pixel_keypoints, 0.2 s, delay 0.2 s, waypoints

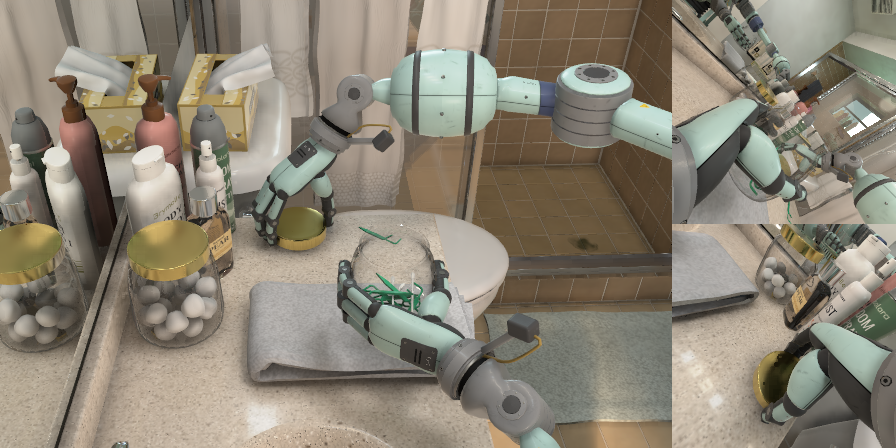R -55 5 1110, 0 79 61, -89 28 -36, 80, tips 17 0 125, 21 95 125, 4 96 125, -12 90 122. L 69 54 844, -2 -61 79, 100 -1 2, 89, tips 16 2 124, 22 -105 120, 4 -99 127, -12 -105 121. Camera 688, 1 -80 -60

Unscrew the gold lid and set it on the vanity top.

R459404500487492498436515502t499522500i500486501m500493500r500498500 L569680499599566499518568500t495467498i500517504m501523499r502512502
